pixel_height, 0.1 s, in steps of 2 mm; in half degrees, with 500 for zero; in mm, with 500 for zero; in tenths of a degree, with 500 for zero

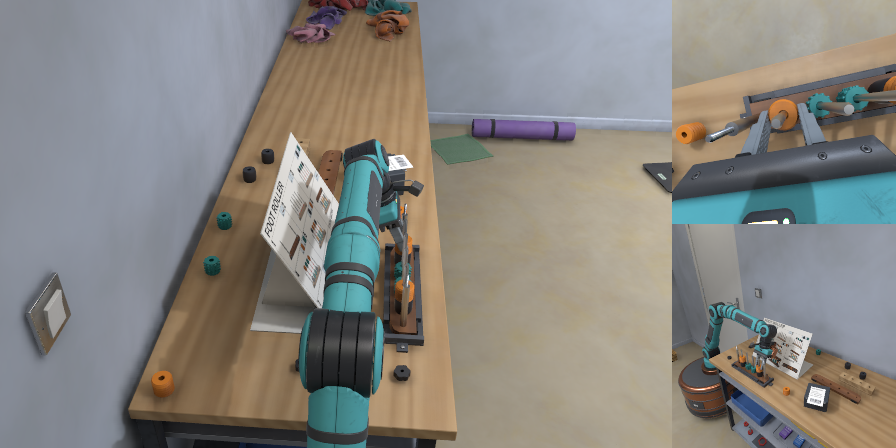R 157 880 1167, 41 91 -3, -7 0 -100, 38. Base. Camera 1824, 0 58 81, 100 0 0

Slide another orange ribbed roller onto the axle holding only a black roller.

R402239472500500500510 B500500500
